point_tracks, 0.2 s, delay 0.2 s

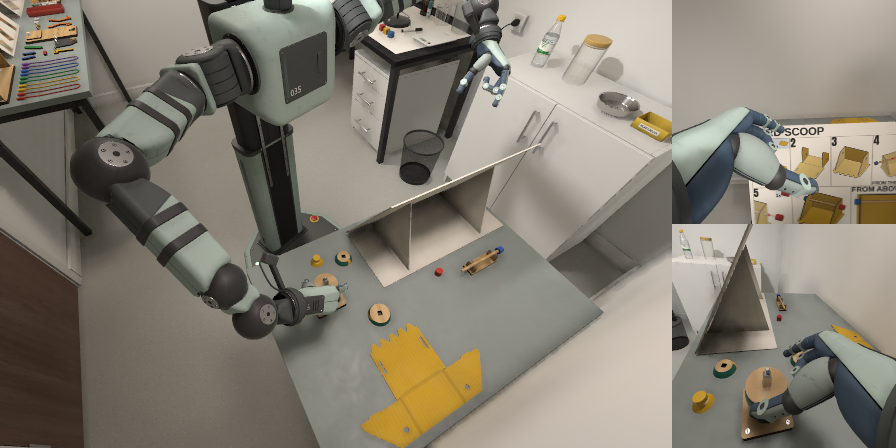R -22 130 657, 5 -7 100, 100 9 -4, 49, tips 12 -2 104, 13 81 105, 5 37 62, -8 34 55. L 317 -287 683, -46 86 21, -77 -51 38, 48, tips 12 2 105, 12 -81 105, 5 -36 62, -9 -33 55. Base. Camera 701, 2 -61 -79
0: (319.4, 301.9, 0.537)
1: (308.9, 282.1, 0.658)
2: (340.8, 285.1, 0.656)
3: (0.012, -0.002, 0.104)
4: (0.013, 0.081, 0.105)
5: (0.005, 0.037, 0.062)
6: (-0.008, 0.034, 0.055)
10: (508.9, 40.9, 0.658)
11: (463.2, 88.9, 0.696)
12: (492.3, 99.5, 0.670)
13: (0.012, 0.002, 0.105)
14: (0.012, -0.081, 0.105)
15: (0.005, -0.036, 0.062)
16: (-0.009, -0.033, 0.055)
base: (0.000, 0.000, 0.000)

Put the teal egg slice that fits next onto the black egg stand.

0: (350.6, 284.1, 0.494)
1: (334.7, 282.3, 0.614)
2: (369.1, 285.5, 0.609)
10: (508.5, 40.9, 0.658)
11: (462.7, 88.8, 0.697)
12: (492.1, 99.5, 0.670)
base: (0.000, 0.000, 0.001)
